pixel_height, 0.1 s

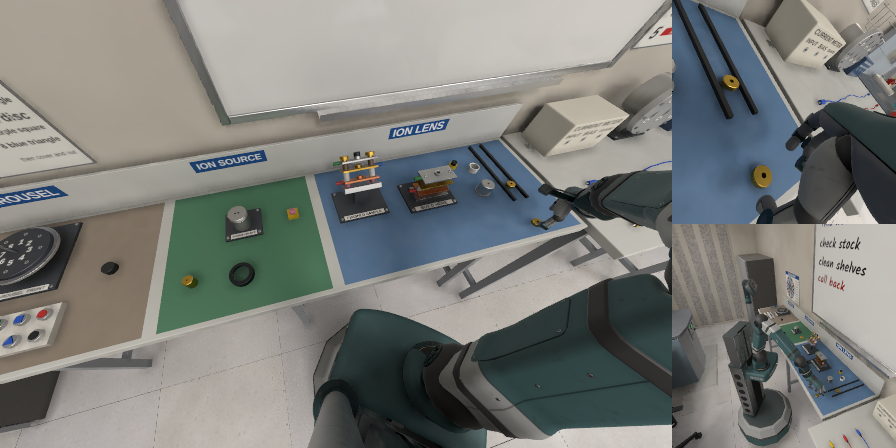R 567 506 339, 2 100 2, 72 -3 69, 39, tips 15 10 115, 15 84 116, 6 43 74. Base. Head 23 58. Camera 547, 0 85 53, 100 0 0

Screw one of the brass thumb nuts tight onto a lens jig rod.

R545217037500500500496t500503496i500495493m500500500 B500500500
